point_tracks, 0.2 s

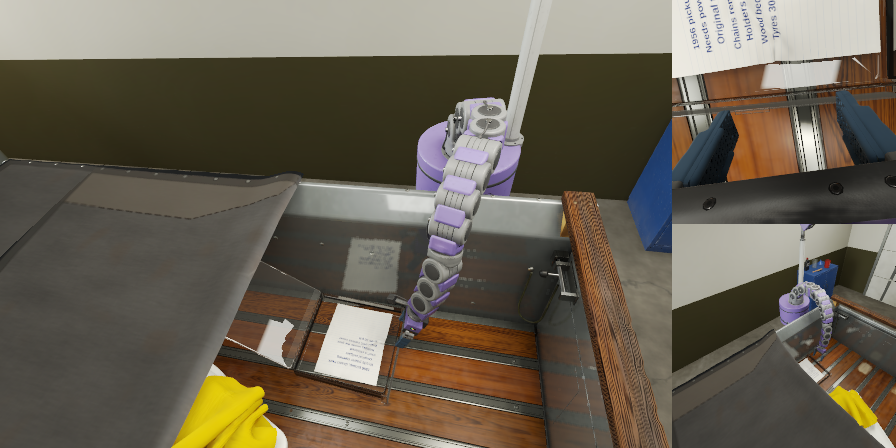R 220 358 1323, -24 65 72, 23 -68 70, 88. Base. Camera 1309, -11 -70 -71
0: (415.0, 312.8, 1.236)
1: (399.1, 344.8, 1.285)
2: (402.9, 316.8, 1.360)
base: (0.000, 0.000, 0.000)

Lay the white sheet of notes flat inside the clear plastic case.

0: (420.9, 313.9, 1.229)
1: (402.3, 344.9, 1.281)
2: (410.8, 316.4, 1.356)
